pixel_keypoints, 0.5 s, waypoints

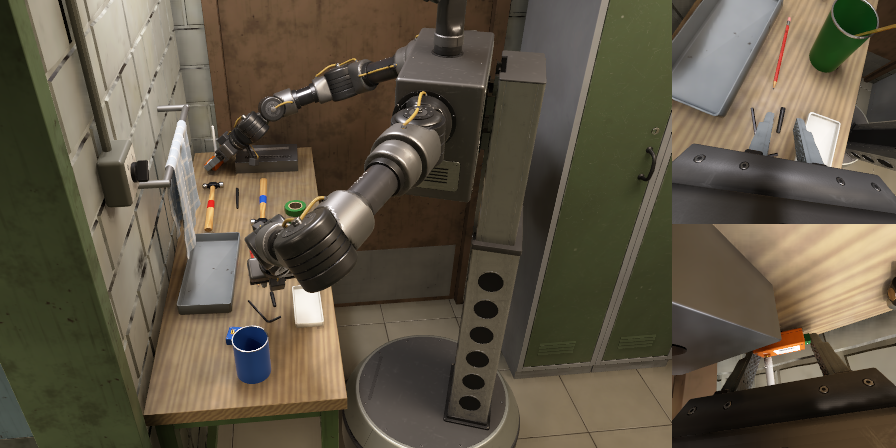R -395 -203 1980, -69 45 57, -30 54 -79, 69. L -146 131 1405, -14 37 92, 97 -14 20, 28. Base. Camera 971, -1 -83 -56

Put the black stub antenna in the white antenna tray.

R400380503384401501373418505 L438559500447581500424587499 B500500500
